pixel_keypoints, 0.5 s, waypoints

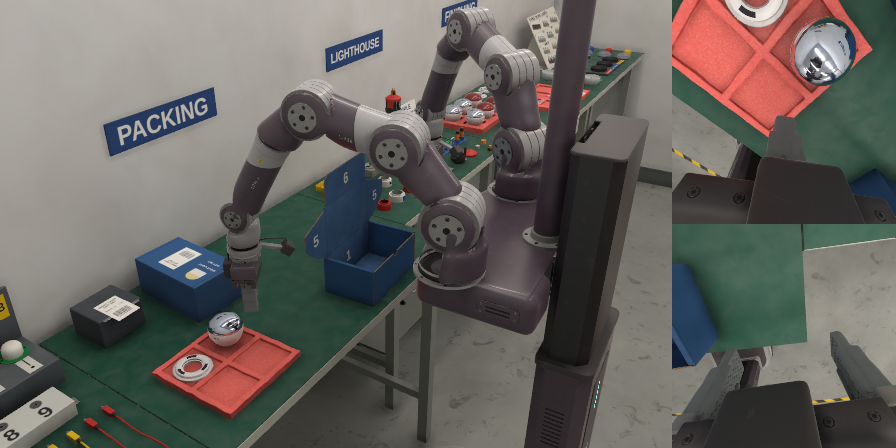R 254 -101 1763, 3 88 48, 52 -42 74, 94. L -181 173 1346, 4 88 47, 2 -47 88, 0. Base. Camera 911, -3 -88 -47

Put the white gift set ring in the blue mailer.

R591385500 L344589473353656474352666473 B500500500
